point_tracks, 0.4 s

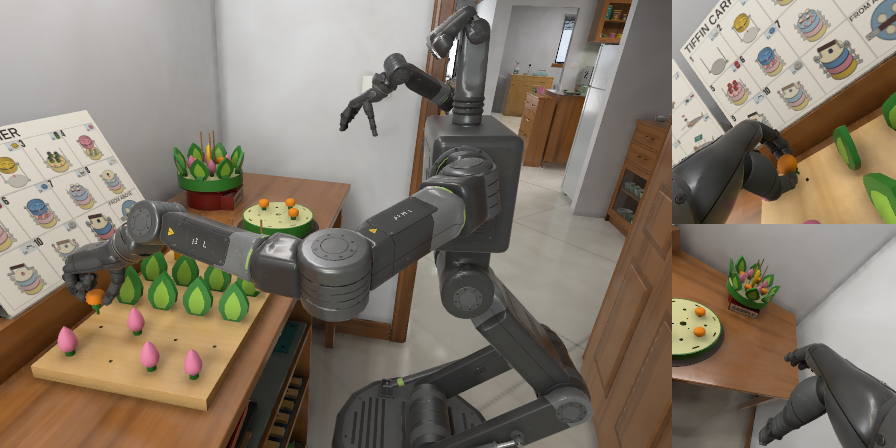R 73 -304 1359, -6 91 40, -87 -24 43, 96, tips 15 -12 123, 21 106 124, 4 106 125, -13 107 122, -28 104 102. L -432 127 754, -29 86 41, 95 32 0, 24, tips 15 -26 125, 23 -65 125, 6 -65 126, -10 -40 60, -21 -39 55. Base. Camera 536, 5 -91 -40
0: (360.5, 90.7, 1.310)
1: (373.7, 131.9, 1.334)
2: (341.7, 126.6, 1.383)
3: (0.015, -0.012, 0.123)
4: (0.021, 0.106, 0.124)
5: (0.004, 0.106, 0.125)
6: (-0.013, 0.107, 0.122)
7: (-0.028, 0.104, 0.102)
10: (99.0, 237.1, 0.704)
11: (106.6, 297.5, 0.754)
12: (83.6, 289.8, 0.754)
13: (0.015, -0.026, 0.125)
14: (0.023, -0.065, 0.125)
15: (0.006, -0.065, 0.126)
16: (-0.010, -0.040, 0.060)
17: (-0.021, -0.039, 0.055)
base: (0.000, 0.000, 0.000)

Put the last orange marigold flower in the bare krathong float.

0: (360.6, 90.7, 1.310)
1: (373.8, 131.9, 1.334)
2: (341.8, 126.6, 1.383)
10: (118.3, 168.3, 0.710)
11: (120.8, 231.8, 0.758)
12: (105.2, 227.0, 0.757)
13: (0.015, -0.037, 0.122)
14: (0.023, -0.061, 0.125)
15: (0.006, -0.059, 0.123)
16: (-0.010, -0.041, 0.057)
17: (-0.021, -0.040, 0.053)
